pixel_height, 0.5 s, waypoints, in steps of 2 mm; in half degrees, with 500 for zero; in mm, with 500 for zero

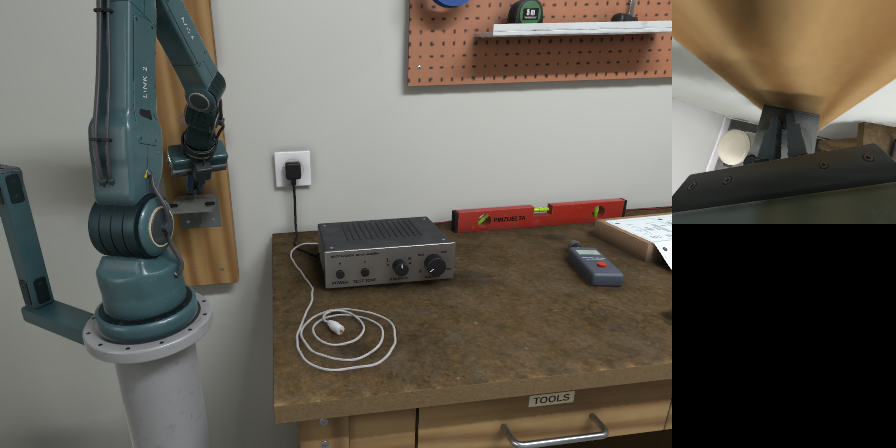R -318 264 1001, -33 76 56, 86 0 51, 9. Camera 1271, -1 34 94, 100 3 0

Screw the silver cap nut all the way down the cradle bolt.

R193186503499558500499
